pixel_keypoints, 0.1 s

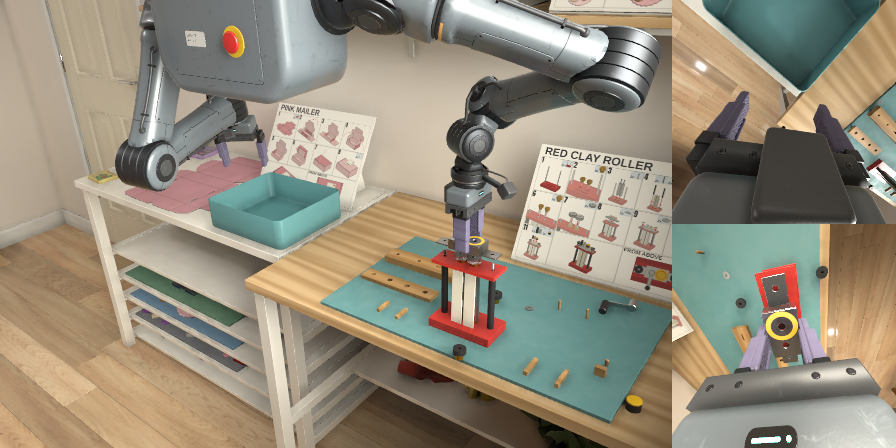R 262 33 1212, 8 90 43, -65 38 -66, 40. L -236 -166 1595, 13 76 64, 98 1 -21, 94. Base. Camera 783, -7 -90 -43

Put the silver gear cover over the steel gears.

R631444502633524491628529513 L398344500 B500500500
